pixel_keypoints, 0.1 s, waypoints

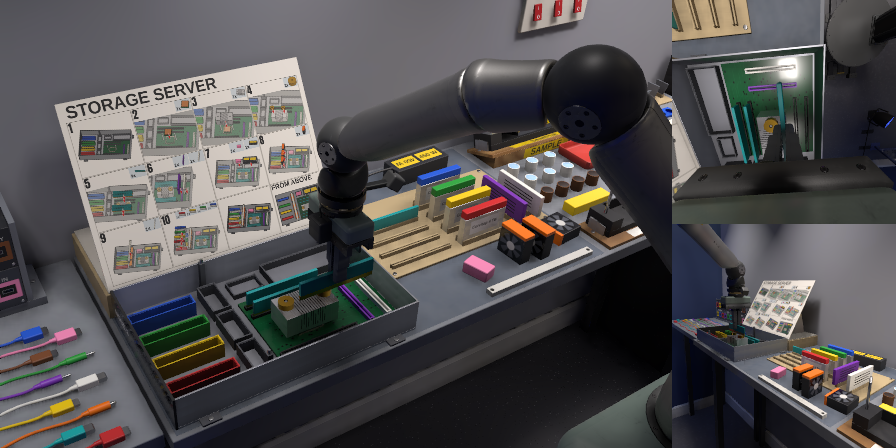R 2 73 1144, -4 82 58, 53 51 -68, 5. Camera 825, 4 -82 -57

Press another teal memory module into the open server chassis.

R490507488483597487491608489
